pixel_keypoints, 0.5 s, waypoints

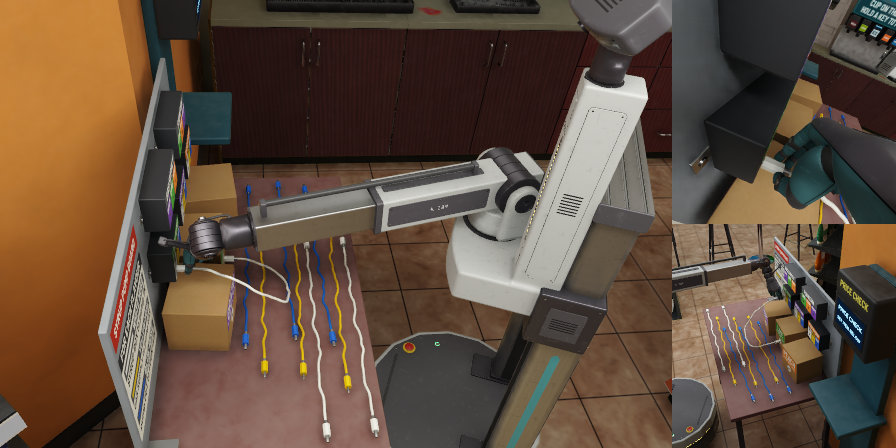R -371 109 1521, -35 75 56, -3 -61 79, 9, tips 13 38 120, 23 63 123, 6 61 123, -8 29 64, -17 31 57. Base. Camera 2095, 6 -74 -66

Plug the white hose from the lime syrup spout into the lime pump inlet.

R361512500350568503352559498t506530484i498481494m499482491r500500499l501500501 B500500500
